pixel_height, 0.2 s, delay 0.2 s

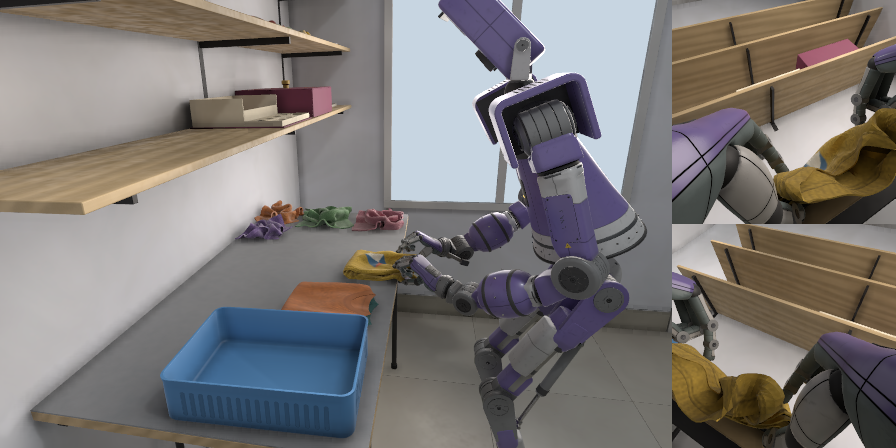R 196 548 1290, -87 43 -24, -41 -90 -11, 18, tips 15 22 125, 15 67 126, 7 44 75, -10 40 66. L 169 548 1165, -71 43 56, 34 90 -27, 17, tips 15 -24 124, 16 -68 125, 6 -43 74, -10 -40 67. Base. Camera 569, -1 32 95, 100 3 0

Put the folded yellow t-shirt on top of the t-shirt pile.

R402255019502500496488t500509500i500493500m500500500r500501500 L399273019497500496490t500493500i500507500m500500501r500500500
